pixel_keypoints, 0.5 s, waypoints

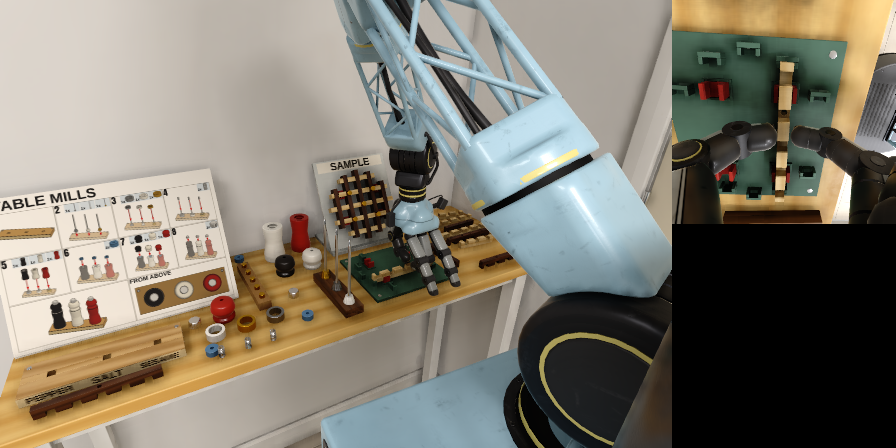R 181 97 954, 6 89 45, 44 38 -81, 12, tips 0 -19 158, 30 123 158, 0 17 161, -30 123 158. Base. Camera 547, -1 -90 -44

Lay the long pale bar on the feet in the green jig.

R576483500570544503580555497t500499501i500501499m500500500r500502499 B500500500
